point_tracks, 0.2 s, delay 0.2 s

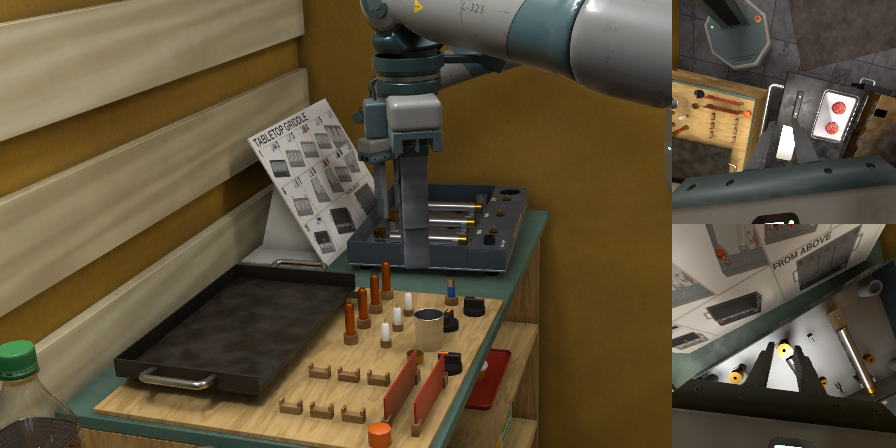R 120 -30 2017, 6 95 31, 83 -22 51, 35. L 81 27 964, 6 95 31, 3 30 -95, 28. Base. Camera 1528, -6 -95 -31
0: (388.2, 155.0, 1.980)
1: (380.5, 211.8, 2.003)
2: (400.9, 206.2, 2.031)
10: (409.7, 135.2, 0.927)
11: (416.3, 256.9, 0.941)
12: (411.3, 241.7, 0.987)
base: (0.000, 0.000, 0.000)

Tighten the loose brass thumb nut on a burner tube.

0: (388.5, 154.6, 1.980)
1: (393.1, 212.4, 1.991)
2: (389.0, 205.1, 2.043)
10: (409.8, 135.1, 0.927)
11: (416.4, 256.8, 0.941)
12: (411.4, 241.6, 0.987)
